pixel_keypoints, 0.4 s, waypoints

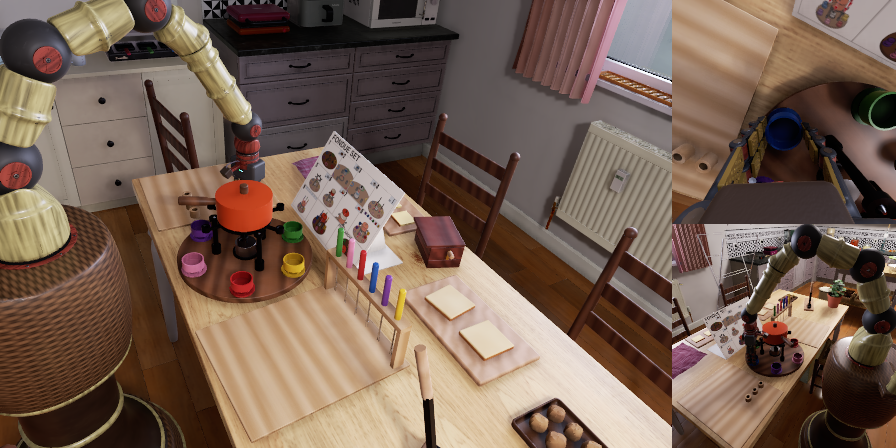R -262 -39 1536, -8 82 57, 81 39 -44, 54. Base. Camera 927, 7 -82 -57

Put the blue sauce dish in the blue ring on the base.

R412428500402472502424488498 B500500500
